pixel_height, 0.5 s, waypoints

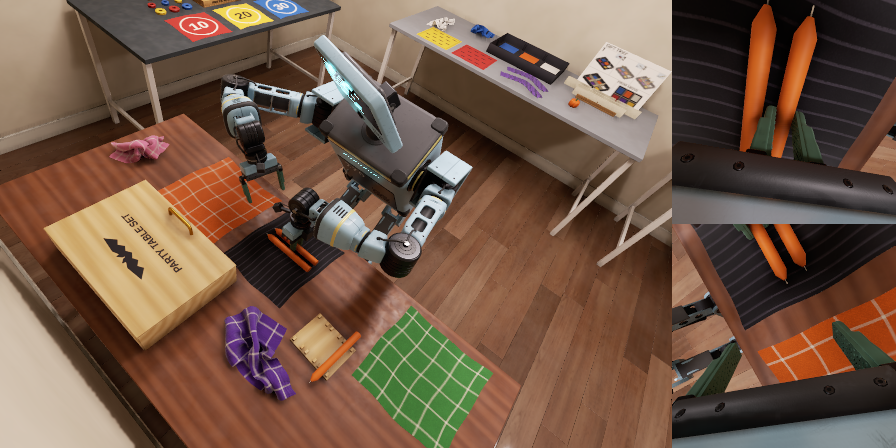R -68 905 846, 29 93 -24, -84 12 -54, 110. L 53 984 702, -1 100 0, 65 0 76, 20. Base. Camera 1005, 15 76 63, 98 -19 0

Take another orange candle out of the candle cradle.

R265191099 L295243021500500500515
